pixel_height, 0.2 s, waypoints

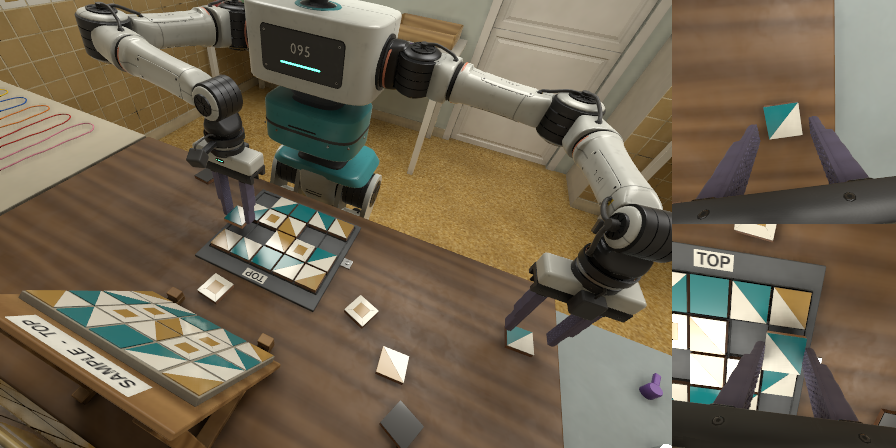R -173 497 506, 0 100 0, -91 0 42, 47. L 400 504 259, 0 100 0, 93 0 -36, 62. Base. Camera 555, 6 71 70, 100 -9 0

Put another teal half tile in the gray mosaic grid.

R239214050500500500491 L529331043 B500500500
